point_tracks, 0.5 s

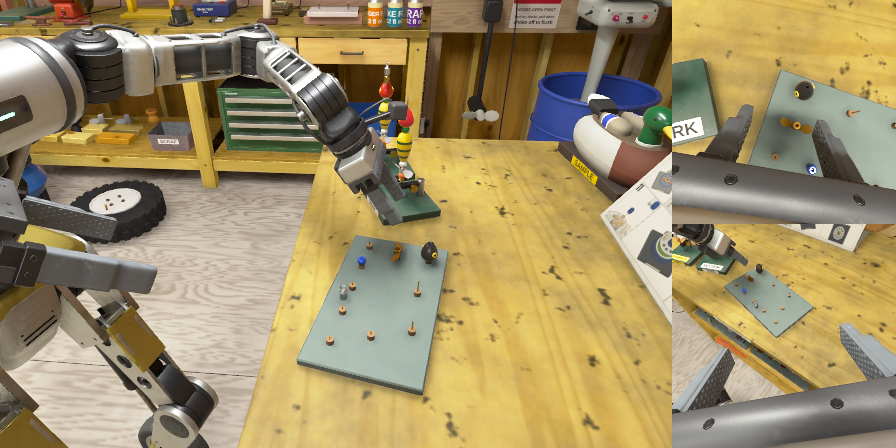R -180 20 374, 71 24 67, 60 30 -74, 110. L 98 -32 755, 57 72 40, -18 58 -79, 62. Base. Camera 505, -1 -83 -56
0: (-76.8, 210.8, 0.294)
1: (97.6, 224.1, 0.423)
2: (137.3, 278.9, 0.326)
10: (354.3, 146.4, 0.707)
11: (392.3, 218.0, 0.722)
12: (396.3, 190.6, 0.787)
base: (0.000, 0.000, 0.000)

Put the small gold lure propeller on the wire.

0: (-76.7, 210.8, 0.294)
1: (97.7, 224.0, 0.423)
2: (137.4, 278.9, 0.326)
10: (359.9, 170.3, 0.715)
11: (388.2, 245.6, 0.725)
12: (399.0, 218.0, 0.789)
